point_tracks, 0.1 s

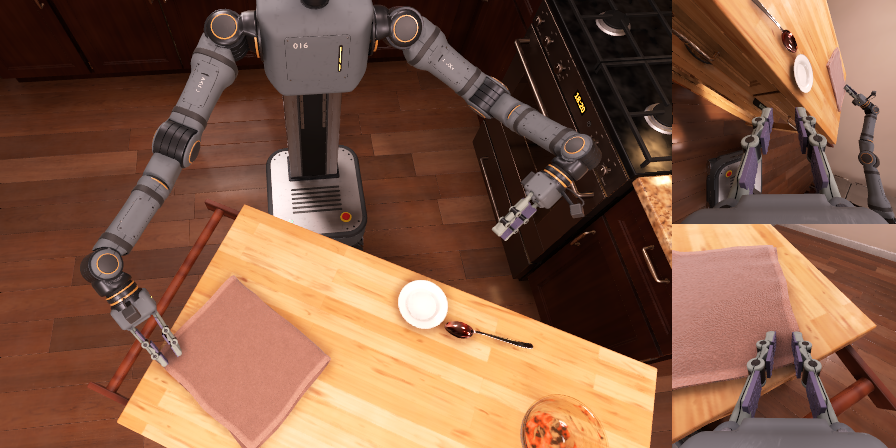R -360 275 976, 49 83 25, -78 55 -30, 21. L 387 13 1047, -63 73 25, -60 -27 -75, 30. Camera 1948, 3 -44 -90
0: (133.2, 307.4, 0.946)
1: (175.4, 345.5, 0.982)
2: (158.4, 357.7, 0.970)
10: (542.6, 189.5, 1.017)
11: (499.9, 225.8, 1.028)
12: (507.0, 231.4, 1.066)

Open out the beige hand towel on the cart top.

0: (134.1, 307.9, 0.950)
1: (176.1, 345.8, 0.986)
2: (159.1, 357.9, 0.974)
10: (542.6, 189.6, 1.017)
11: (499.8, 225.8, 1.028)
12: (506.9, 231.4, 1.066)
